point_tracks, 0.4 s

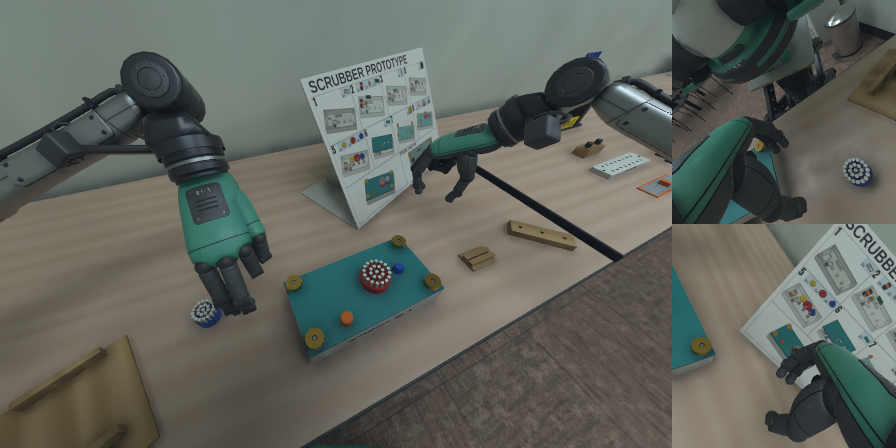R 196 -65 442, 0 69 72, -83 -40 38, 42, tips 15 18 125, 24 75 126, 6 75 125, -10 40 66, -22 39 59. L -136 74 303, 1 69 72, -46 -64 62, 65, tips 15 -7 125, 23 -87 125, 6 -87 126, -10 -40 66, -21 -39 60. Base. Head 0 26. Camera 369, 0 -69 -72
0: (458.3, 129.4, 0.356)
1: (450.6, 195.4, 0.430)
2: (418.9, 184.6, 0.454)
3: (0.015, 0.018, 0.125)
4: (0.024, 0.075, 0.126)
5: (0.006, 0.075, 0.125)
6: (-0.010, 0.040, 0.066)
7: (-0.022, 0.039, 0.059)
10: (192.8, 213.4, 0.216)
11: (229.2, 254.9, 0.329)
12: (240.4, 304.9, 0.276)
13: (0.015, -0.007, 0.125)
14: (0.023, -0.087, 0.125)
15: (0.006, -0.087, 0.126)
16: (-0.010, -0.040, 0.066)
17: (-0.021, -0.039, 0.060)
base: (0.000, 0.000, 0.000)
head: (0.000, 0.448)

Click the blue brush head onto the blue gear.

0: (458.5, 129.1, 0.355)
1: (450.8, 195.2, 0.430)
2: (419.1, 184.5, 0.454)
3: (0.014, 0.018, 0.125)
5: (0.006, 0.076, 0.125)
7: (-0.021, 0.039, 0.059)
10: (144.8, 248.9, 0.238)
11: (195.6, 276.2, 0.352)
12: (196.2, 327.8, 0.297)
17: (-0.021, -0.039, 0.059)
